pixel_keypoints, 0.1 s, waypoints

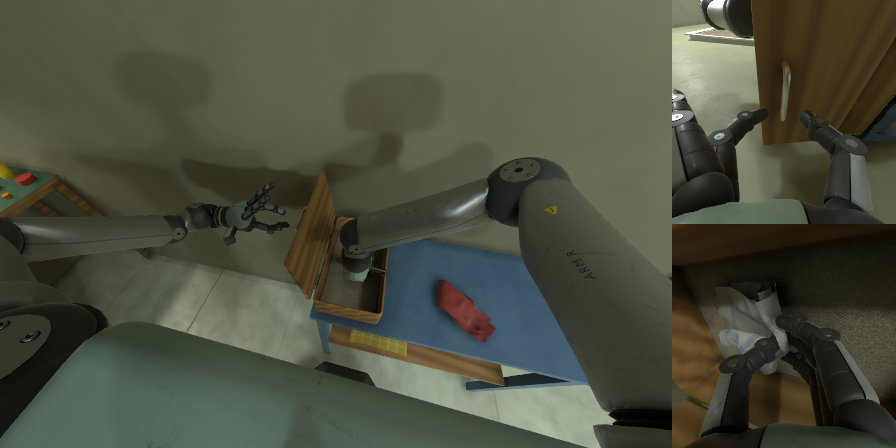R 67 153 757, 8 32 94, -21 93 -30, 0, tips 0 -9 145, 23 0 147, 0 8 150, -23 -1 147. L -153 -15 626, 100 3 -3, 0 62 78, 34, tips 0 27 145, 23 -103 129, 0 -25 146, -23 -102 129. Base. Camera 727, 0 -62 -79

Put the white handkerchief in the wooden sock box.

R519556499520555505517579488t500479500i500523500m500517497r500526501 L403488498447500505443480494t500500501i500501501m500500500r500500500 B500501500
